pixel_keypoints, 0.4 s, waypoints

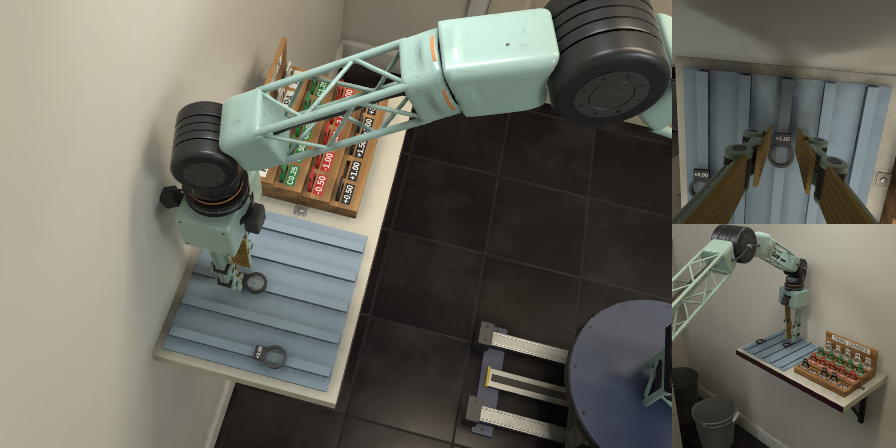R -165 73 1216, -1 50 87, 29 -83 48, 34. Base. Camera 1146, 6 -48 -87

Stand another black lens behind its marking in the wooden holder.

R391520514395592513405551513 B500500500
